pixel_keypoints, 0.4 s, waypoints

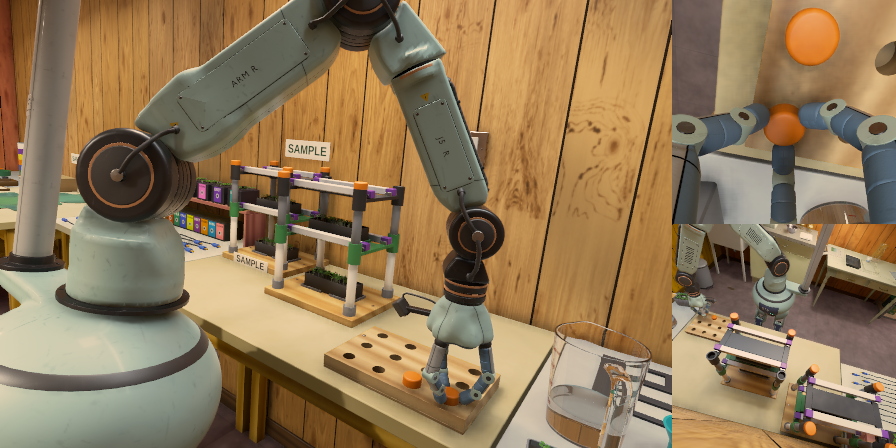R 174 254 635, -8 98 19, 80 -5 60, 25, tips 0 -20 146, 18 10 146, -18 10 146. Base. Camera 401, 8 -98 -19

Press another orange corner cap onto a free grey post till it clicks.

R625616495608730503619723488t500525485i469482477m531482477 B500500500
